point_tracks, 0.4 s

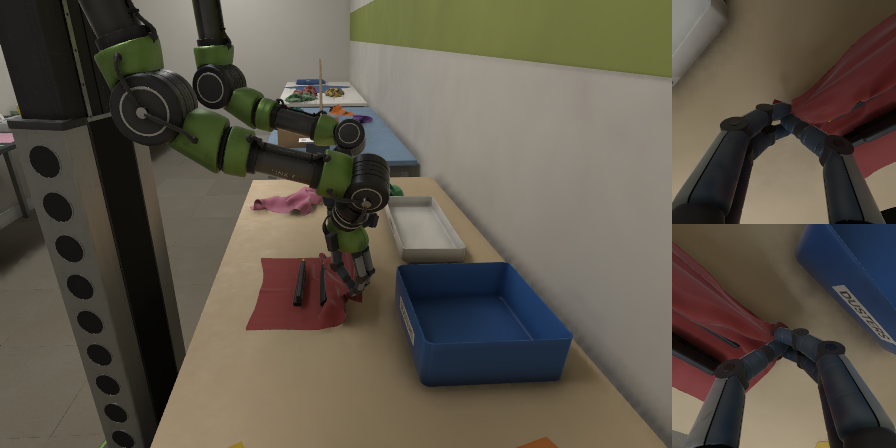R 37 123 836, 16 90 41, 73 16 -66, 0, tips 0 -4 144, 12 -1 145, -12 3 146. L 24 27 1055, 16 90 41, -66 41 -63, 0, tips 0 5 144, 12 -3 146, -12 3 144. Base. Camera 524, 0 -91 -40
0: (344.2, 231.0, 0.787)
1: (349.9, 284.2, 0.843)
2: (357.6, 286.8, 0.829)
3: (0.000, -0.004, 0.144)
4: (0.012, -0.001, 0.145)
5: (-0.012, 0.003, 0.146)
10: (336.7, 188.8, 1.005)
11: (342.0, 235.6, 1.048)
12: (347.2, 232.2, 1.061)
13: (0.000, 0.005, 0.144)
14: (0.012, -0.003, 0.146)
15: (-0.012, 0.003, 0.144)
base: (0.000, 0.000, 0.000)

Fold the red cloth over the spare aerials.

0: (325.6, 219.2, 0.775)
1: (337.8, 273.1, 0.831)
2: (345.3, 275.1, 0.817)
3: (0.000, 0.020, 0.128)
4: (0.012, -0.017, 0.134)
5: (-0.012, -0.018, 0.134)
10: (322.4, 179.0, 0.994)
11: (332.6, 226.1, 1.037)
12: (337.9, 222.3, 1.049)
13: (0.000, -0.020, 0.128)
14: (0.012, 0.019, 0.134)
15: (-0.012, 0.019, 0.134)
